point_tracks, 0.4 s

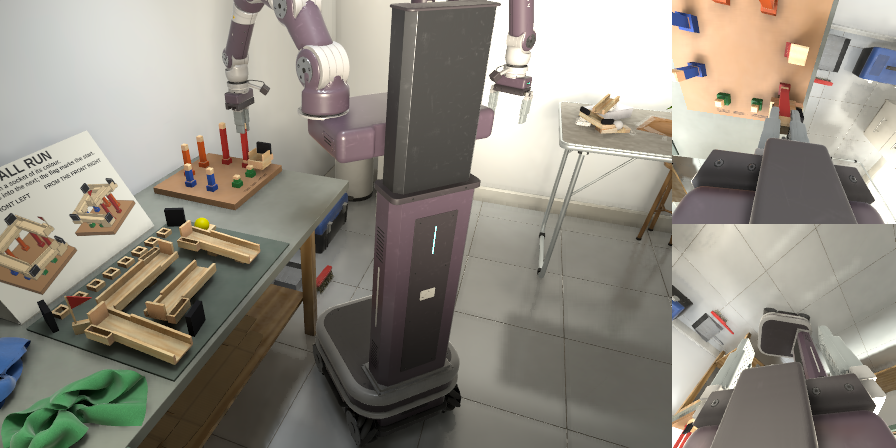R 532 -338 1453, 0 86 52, 69 37 -62, 94. L -306 -314 1532, 0 85 52, 38 -48 79, 15. Base. Camera 690, 0 -85 -52
0: (513.2, 75.0, 1.390)
1: (489.4, 110.3, 1.488)
2: (523.0, 118.6, 1.417)
10: (238.0, 90.6, 1.470)
11: (244.7, 125.6, 1.546)
12: (238.9, 129.0, 1.518)
base: (0.000, 0.000, 0.000)

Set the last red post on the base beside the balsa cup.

0: (513.2, 75.0, 1.390)
1: (489.3, 110.2, 1.488)
2: (523.0, 118.6, 1.417)
10: (238.3, 93.8, 1.475)
11: (243.7, 129.2, 1.545)
12: (240.4, 131.2, 1.529)
